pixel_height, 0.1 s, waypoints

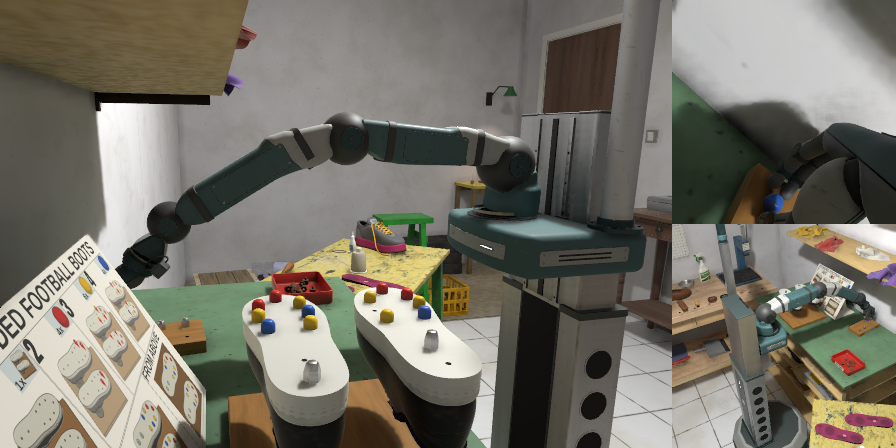R -404 371 810, 0 100 0, -98 0 -22, 22, tips 15 28 124, 24 66 125, 6 66 125. Base. Camera 409, 0 19 98, 100 -1 0

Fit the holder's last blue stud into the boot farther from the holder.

R108339038500499500490t500505500i500495500m500495500 B500500500
